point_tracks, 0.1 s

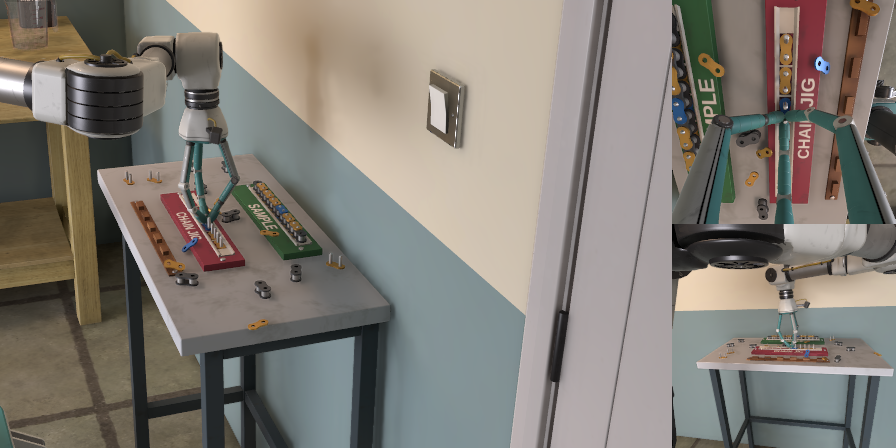R -232 -15 1814, 0 94 34, -99 -5 12, 3, tips 0 -6 199, 7 5 199, -7 5 199. Base. Camera 756, 3 -91 -40
0: (203.4, 150.8, 1.773)
1: (212.3, 215.2, 1.813)
2: (200.1, 214.6, 1.816)
3: (0.000, -0.006, 0.199)
4: (0.007, 0.005, 0.199)
5: (-0.007, 0.005, 0.199)
base: (0.000, 0.000, 0.000)

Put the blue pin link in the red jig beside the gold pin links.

0: (205.1, 153.4, 1.766)
1: (212.0, 216.7, 1.813)
2: (201.2, 215.9, 1.815)
3: (0.000, -0.003, 0.198)
4: (0.002, 0.002, 0.197)
5: (-0.002, 0.002, 0.197)
